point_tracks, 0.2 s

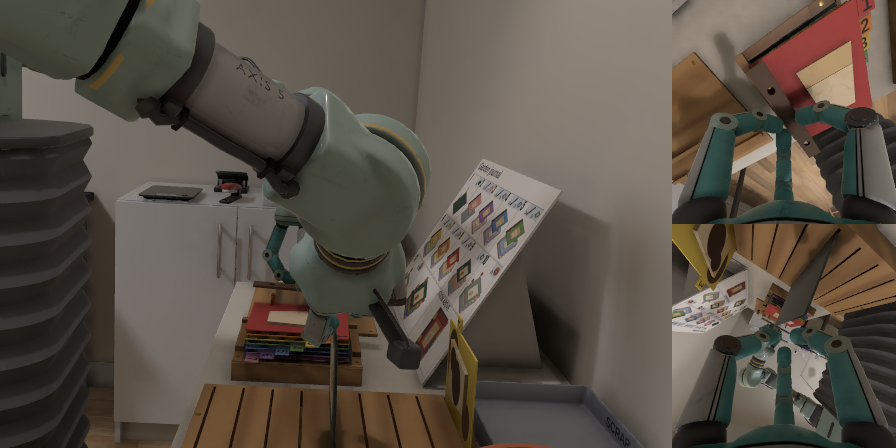R 4 78 689, -6 44 90, -100 -5 -4, 16, tips 0 -16 146, 14 8 146, -13 8 146. L -48 91 1027, -6 100 5, 3 5 -100, 14, tips 0 22 133, 5 -7 132, -12 -7 130. Base. Camera 1168, 6 -98 -18
0: (348.3, 254.7, 0.581)
1: (357.8, 306.1, 0.690)
2: (319.7, 304.2, 0.688)
3: (0.000, -0.016, 0.146)
4: (0.014, 0.008, 0.146)
5: (-0.013, 0.008, 0.146)
10: (305.8, 202.7, 1.021)
11: (300.7, 289.2, 1.010)
12: (301.1, 285.8, 1.044)
13: (0.000, 0.022, 0.133)
14: (0.005, -0.007, 0.132)
15: (-0.012, -0.007, 0.130)
base: (0.000, 0.000, 0.000)

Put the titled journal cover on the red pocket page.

0: (340.9, 273.6, 0.584)
1: (353.6, 322.6, 0.692)
2: (315.2, 321.7, 0.690)
3: (0.000, -0.017, 0.146)
10: (305.2, 204.8, 1.023)
11: (302.3, 290.5, 1.019)
12: (302.6, 288.5, 1.039)
13: (0.000, 0.018, 0.131)
14: (0.003, -0.002, 0.129)
15: (-0.011, -0.007, 0.130)
